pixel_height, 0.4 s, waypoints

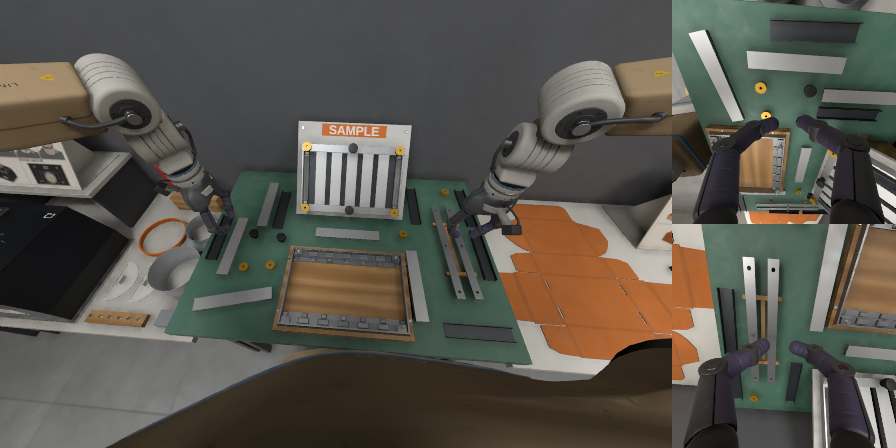R 302 445 293, 0 100 0, -100 0 1, 22, tips 0 -25 144, 0 14 143. L -264 442 325, 11 99 0, -3 0 100, 21, tips 0 24 144, 0 -13 142. Base. Camera 597, 0 81 59, 100 0 0

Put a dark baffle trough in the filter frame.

R471238124500496500517t500497502i500514504 L222224126502451497517t500503502i500486504 B500500500
